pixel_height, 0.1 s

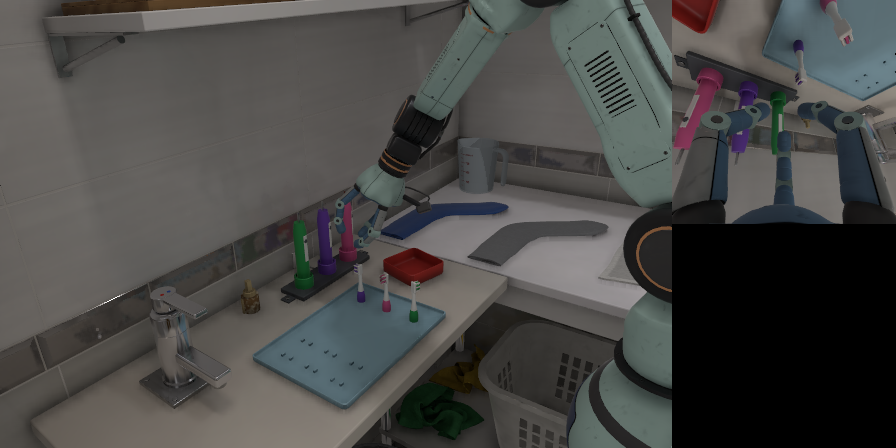R 12 432 953, -48 87 8, -59 -26 -76, 37, tips 0 -27 147, 23 13 146, -23 13 147. Base. Camera 573, -2 39 92, 100 6 0

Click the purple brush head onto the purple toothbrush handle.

R355239132510466488501t500500500i501501501m500500500 B500500500
